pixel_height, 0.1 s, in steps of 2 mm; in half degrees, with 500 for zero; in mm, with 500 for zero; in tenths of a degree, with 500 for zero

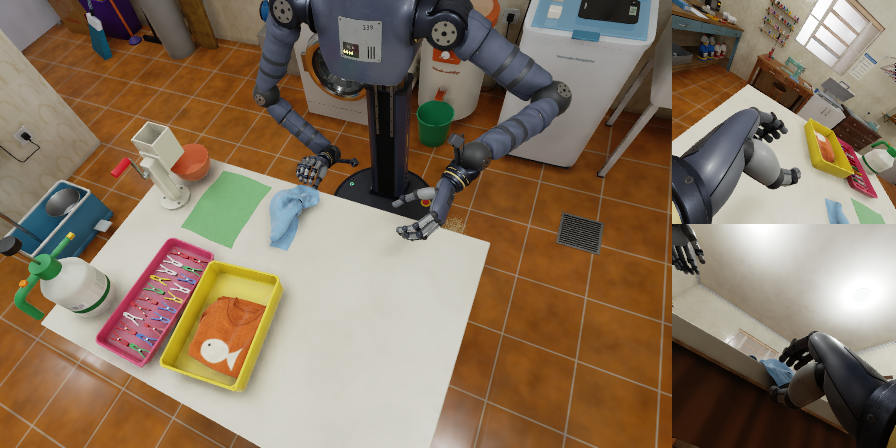R -205 1001 785, -33 11 -94, -4 -99 -10, 41, tips 15 18 124, 21 74 125, 4 75 125, -12 75 122, -28 75 109. L 54 779 498, -94 34 -7, -7 0 100, 58, tips 15 -10 124, 21 -83 125, 4 -83 125, -13 -83 122, -27 -86 109. Base. Camera 1879, -10 84 53, 99 12 0

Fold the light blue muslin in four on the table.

R310184439500500500493t500504500i500495500m500496500r500495500l500496500 L399216550500500500499t500501500i500500500r500500500l499500500 B500500500
